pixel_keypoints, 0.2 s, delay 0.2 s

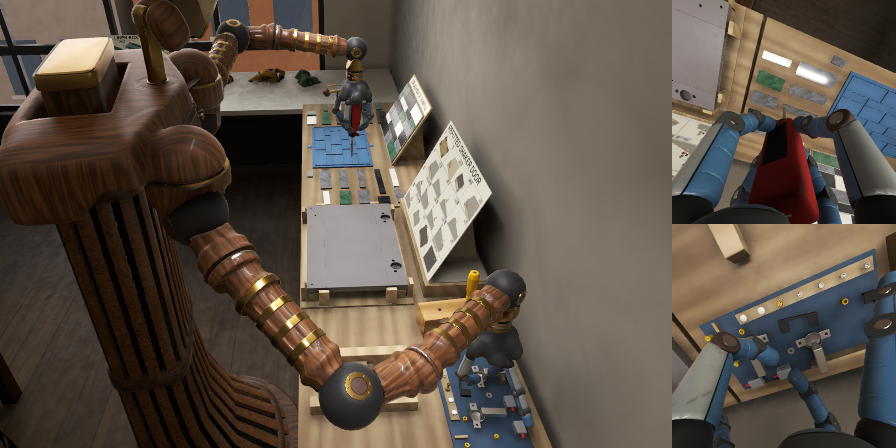R 353 366 1243, 0 82 57, 90 -25 35, 24, tips 0 -22 163, 145 0 159, 0 21 163, -146 0 158. L 65 -370 1959, -1 82 57, -92 -22 31, 38, tips 0 30 178, 30 0 178, 0 -28 177, -28 0 177. Base. Camera 1097, -1 -82 -57

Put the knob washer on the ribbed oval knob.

R660678510644733512658727507t500500500i501500499m500500500r500500500 L517305499511350498521353501t499474486i461502475m504534478r536500477 B500500500
